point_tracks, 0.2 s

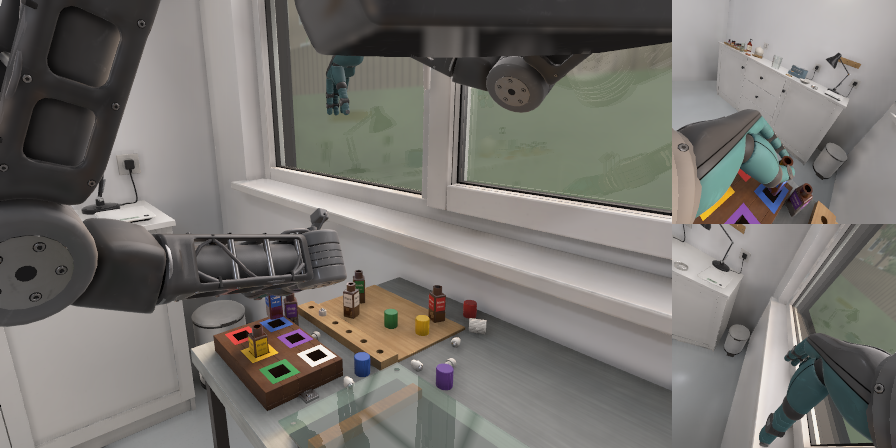R 6 -265 1000, 3 96 26, -27 -24 93, 96, tips 15 -12 123, 21 106 124, 4 106 125, -13 107 122. L -118 109 798, 6 36 93, 100 -2 -5, 4, tips 15 -34 124, 16 -60 125, 7 -45 63, -10 -43 56. Camera 432, -3 -96 -27
0: (335.9, 53.3, 0.969)
1: (345.1, 108.6, 0.946)
2: (331.1, 108.7, 1.054)
3: (0.015, -0.012, 0.123)
4: (0.021, 0.106, 0.124)
5: (0.004, 0.106, 0.125)
6: (-0.013, 0.107, 0.122)
10: (256.1, 264.2, 0.687)
11: (277.4, 282.1, 0.797)
12: (264.4, 282.2, 0.799)
13: (0.015, -0.034, 0.124)
14: (0.016, -0.060, 0.125)
15: (0.007, -0.045, 0.063)
16: (-0.010, -0.043, 0.056)

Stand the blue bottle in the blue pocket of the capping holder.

0: (335.9, 53.3, 0.969)
1: (345.0, 108.6, 0.946)
2: (331.1, 108.7, 1.054)
10: (256.3, 265.9, 0.687)
11: (276.3, 283.5, 0.798)
12: (265.6, 283.6, 0.799)
13: (0.017, -0.041, 0.122)
14: (0.017, -0.053, 0.123)
